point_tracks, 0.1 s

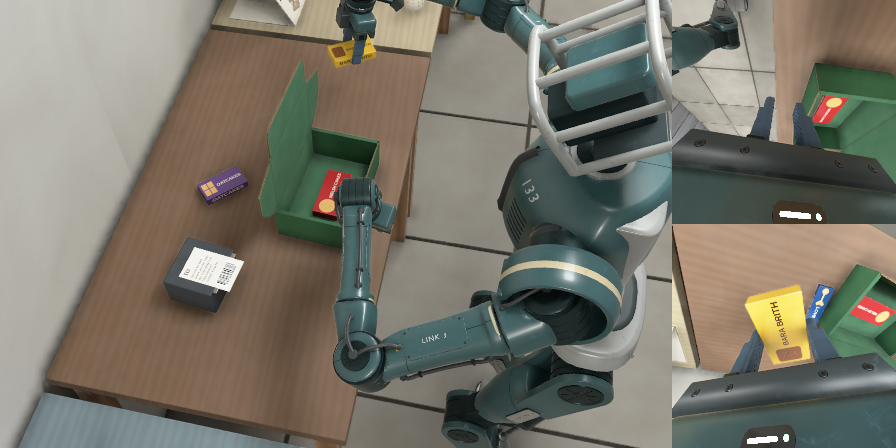R 37 -400 1764, -11 61 78, 32 77 -56, 55. L 73 -1 1558, 16 24 96, -92 -31 24, 26. Base. Camera 2222, -3 -57 -82
0: (357.9, 5.3, 1.671)
1: (345.6, 38.5, 1.785)
2: (356.3, 59.5, 1.744)
10: (363.5, 207.1, 1.443)
11: (360.6, 219.0, 1.563)
12: (381.7, 226.1, 1.552)
base: (0.000, 0.000, 0.000)

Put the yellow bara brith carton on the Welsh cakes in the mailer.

0: (359.3, 15.8, 1.660)
1: (346.1, 50.0, 1.772)
2: (358.9, 69.3, 1.735)
10: (363.5, 207.1, 1.443)
11: (360.5, 219.0, 1.563)
12: (381.7, 226.1, 1.552)
